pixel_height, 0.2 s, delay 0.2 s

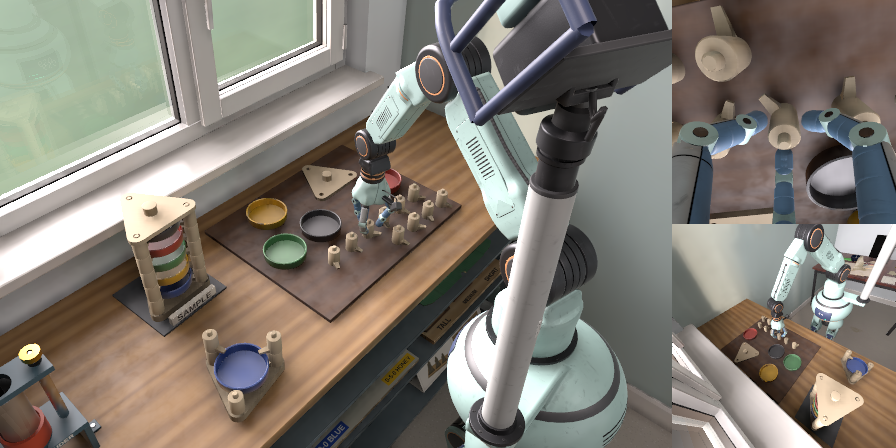R 103 986 1120, 0 100 1, -99 0 -15, 37, tips 0 -26 147, 23 13 146, -23 13 147. Base. Camera 1041, 1 66 75, 100 -2 0

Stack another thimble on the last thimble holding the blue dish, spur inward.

R368225045500500500476t500507500i495497500m507496500 B500500500
